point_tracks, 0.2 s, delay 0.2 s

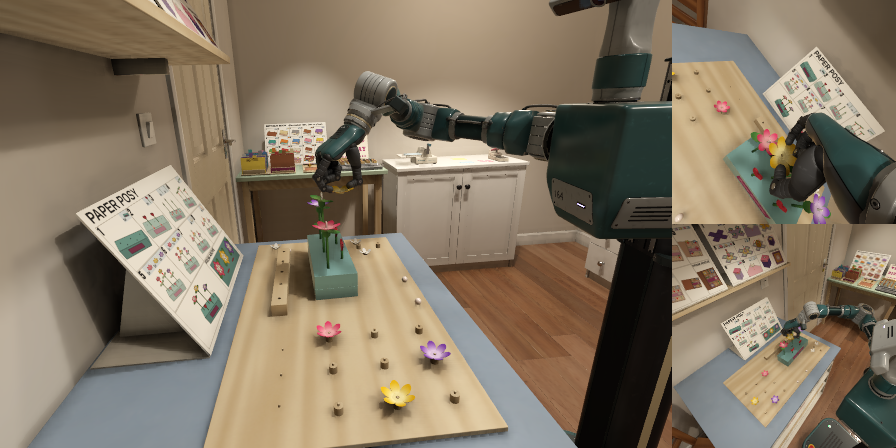R 7 -66 758, 4 95 32, -87 19 -46, 19, tips 16 22 107, 17 70 108, 7 43 71, -10 41 62, -21 40 56. Base. Camera 404, -3 -95 -32
0: (336.1, 132.5, 0.720)
1: (346.5, 190.1, 0.767)
2: (330.2, 193.0, 0.749)
3: (0.016, 0.022, 0.107)
4: (0.017, 0.070, 0.108)
5: (0.007, 0.043, 0.071)
6: (-0.010, 0.041, 0.062)
7: (-0.021, 0.040, 0.056)
base: (0.000, 0.000, 0.000)

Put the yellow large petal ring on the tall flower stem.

0: (317.9, 116.8, 0.761)
1: (327.4, 172.4, 0.810)
2: (313.4, 174.8, 0.789)
3: (0.016, 0.023, 0.106)
4: (0.017, 0.068, 0.108)
